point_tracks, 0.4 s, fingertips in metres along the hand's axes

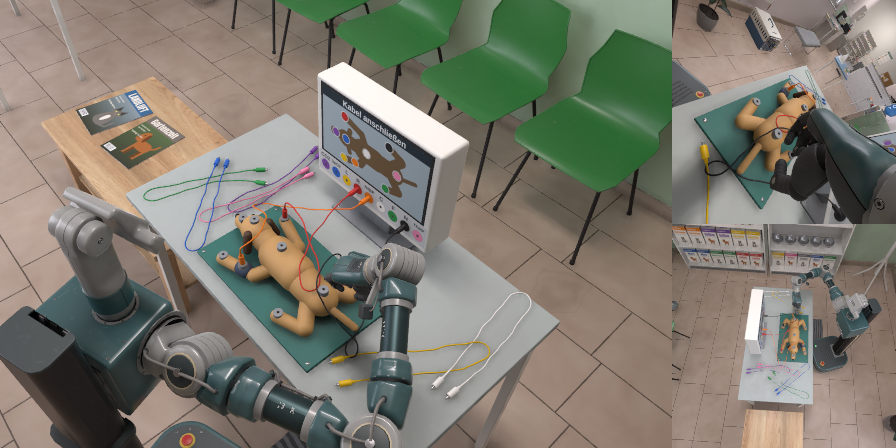R 30 151 1259, 6 53 84, -87 -38 30, 13, tips 17 27 107, 18 67 108, 6 43 74, -10 41 66, -21 39 59. Base. Camera 1209, 0 -67 -74
0: (346.8, 266.9, 1.157)
1: (355.7, 296.1, 1.254)
2: (342.5, 289.8, 1.264)
3 thumb: (0.017, 0.027, 0.107)
4 index: (0.018, 0.067, 0.108)
5 middle: (0.006, 0.043, 0.074)
6 ring: (-0.010, 0.041, 0.066)
7 little: (-0.021, 0.039, 0.059)
base: (0.000, 0.000, 0.000)

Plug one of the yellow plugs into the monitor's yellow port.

0: (354.0, 282.8, 1.162)
1: (355.6, 321.7, 1.241)
2: (344.3, 312.8, 1.255)
5 middle: (0.006, 0.044, 0.074)
